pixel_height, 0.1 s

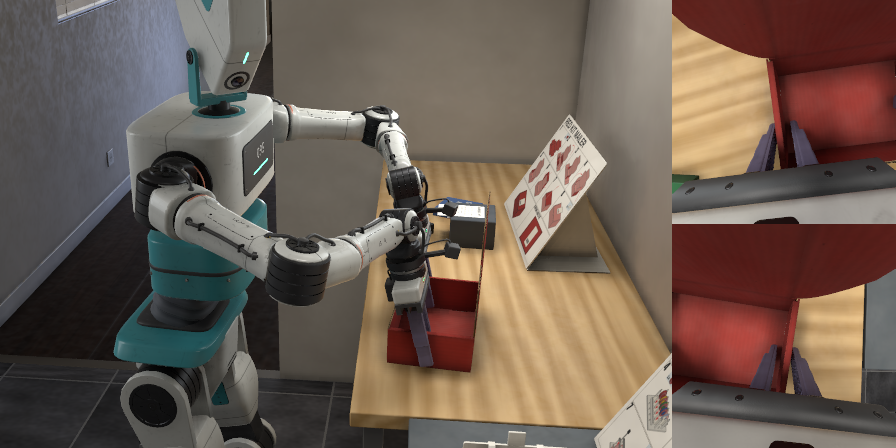R 173 806 1320, 23 97 -5, -20 -1 -98, 26. L 200 805 1544, 23 97 -5, -20 0 -98, 26. Base. Camera 830, 0 38 92, 100 -1 0

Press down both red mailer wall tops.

R426352027500499500500 L428296027500500500500 B500500500
